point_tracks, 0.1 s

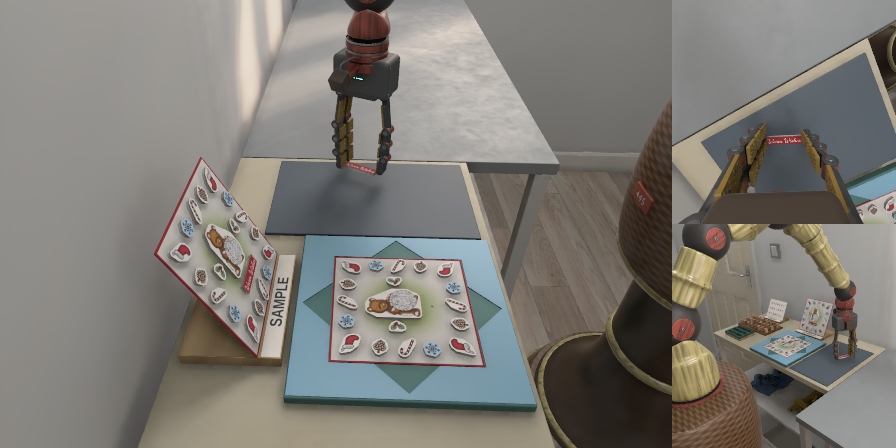R 46 -114 855, 0 78 62, 88 29 -37, 56. Camera 495, 0 -78 -63
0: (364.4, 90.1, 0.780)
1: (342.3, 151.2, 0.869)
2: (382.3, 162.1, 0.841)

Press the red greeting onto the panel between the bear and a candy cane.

0: (371.3, 97.7, 0.744)
1: (346.8, 163.8, 0.826)
2: (389.7, 168.8, 0.813)
